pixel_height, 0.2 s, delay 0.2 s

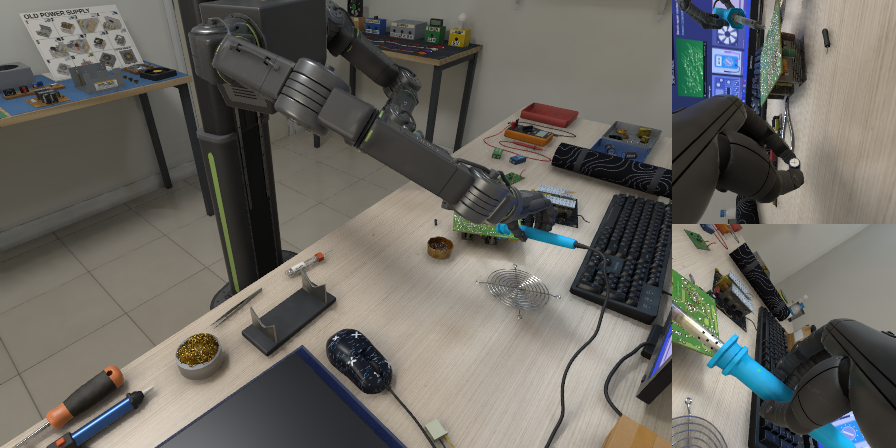R 354 438 607, 46 89 4, 68 -38 62, 16, tips 13 23 104, 18 51 106, 3 51 105, -11 51 102, -23 47 92. L 275 504 917, 60 78 16, -39 12 91, 0, tips 12 -30 104, 14 -49 105, 6 -37 56, -8 -34 51, -18 -34 46. Base. Camera 553, 0 57 82, 100 1 0

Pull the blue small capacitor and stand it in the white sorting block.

R527229115500500500485t499514496i499492497m500496498r501499500l500500500 L450172058472481526499t500497499i500505499m500500501r500500500l500500500
